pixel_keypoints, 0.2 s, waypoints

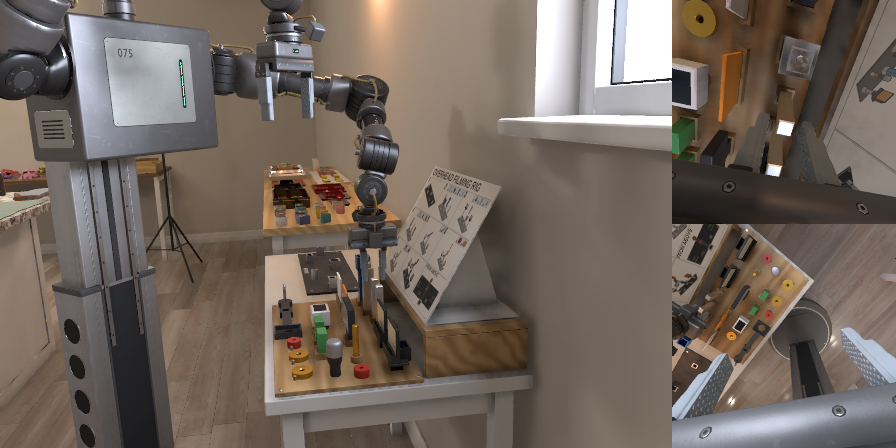R -87 -203 1028, 4 98 20, -54 19 -82, 110. L 90 122 1344, 5 98 20, 99 -7 11, 30. Base. Camera 512, -4 -98 -20

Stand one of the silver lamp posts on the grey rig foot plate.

R448231500 L536517504548587503527590503 B500500500
